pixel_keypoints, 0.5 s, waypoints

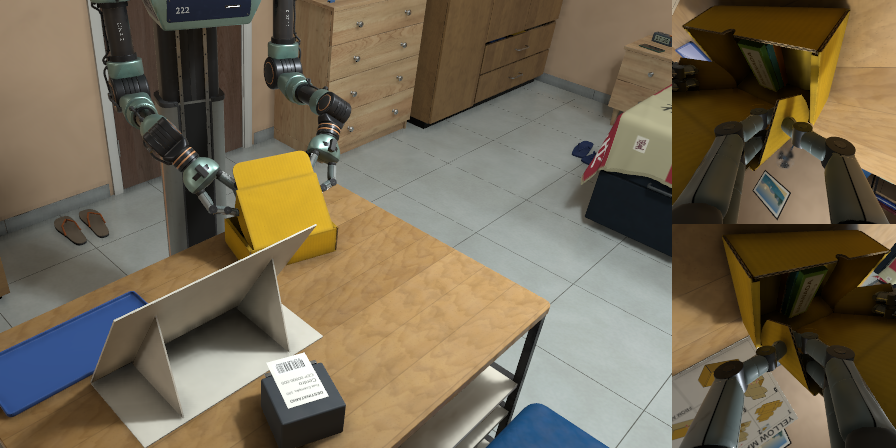R -234 -34 1518, 70 70 15, 66 -70 27, 0, tips 0 -5 144, 12 8 147, -12 10 147. L -51 -83 1612, -19 93 -32, 80 34 49, 0, tips 0 5 143, 12 -8 147, -12 -9 147. Base. Camera 955, 7 -83 -56

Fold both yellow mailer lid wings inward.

R365440514398498502404491503t500528482i500474485m500472484 L490407503485472497478468499t500474483i500528484m500527485 B500500500
